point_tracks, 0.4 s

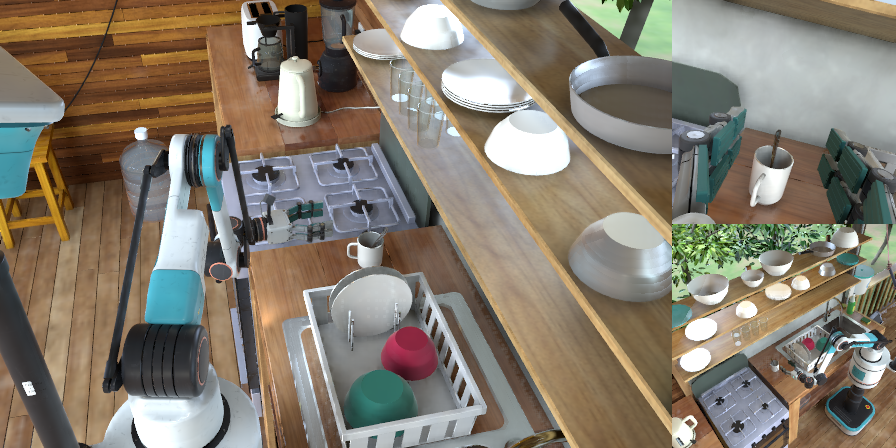R -38 -14 1837, 95 -16 26, 31 59 -74, 80. Camera 1334, 0 -78 -62
0: (278.1, 225.1, 1.806)
1: (315.8, 207.4, 1.875)
2: (326.6, 229.0, 1.800)

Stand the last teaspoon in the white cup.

done
